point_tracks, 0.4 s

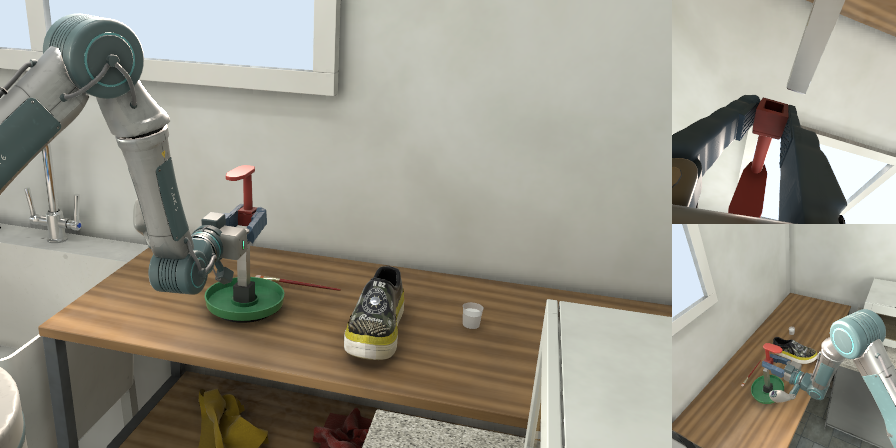R -184 -20 1373, 31 -40 86, -95 -13 28, 31. Base. Camera 692, 3 -93 -36
0: (213.4, 238.2, 1.270)
1: (253.3, 214.5, 1.366)
2: (229.9, 211.4, 1.381)
base: (0.000, 0.000, 0.000)

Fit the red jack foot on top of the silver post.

0: (212.2, 243.8, 1.281)
1: (243.8, 218.8, 1.382)
2: (234.6, 217.5, 1.388)
